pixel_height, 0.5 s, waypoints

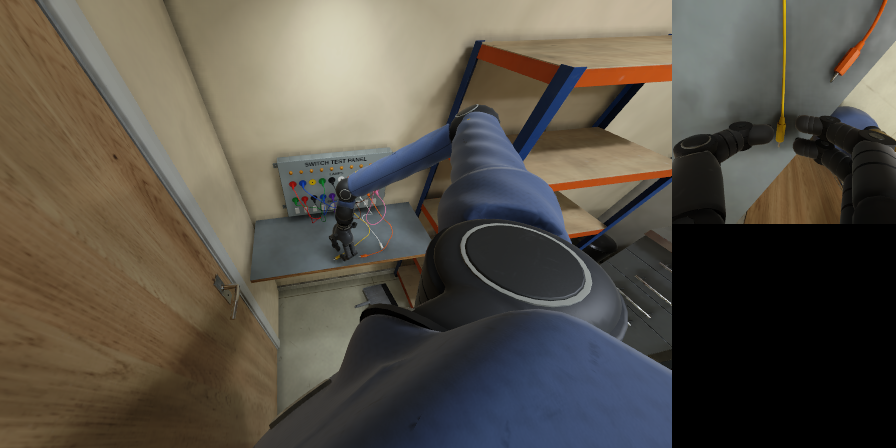R 23 882 640, -4 100 -5, 64 -1 -77, 23, tips 0 -23 159, 15 22 160, -15 22 160. Base. Head -44 46. Camera 915, 0 73 69, 100 0 0

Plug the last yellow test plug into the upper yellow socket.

R340255007500507500501t500500500i500500500m500500500 B500500500
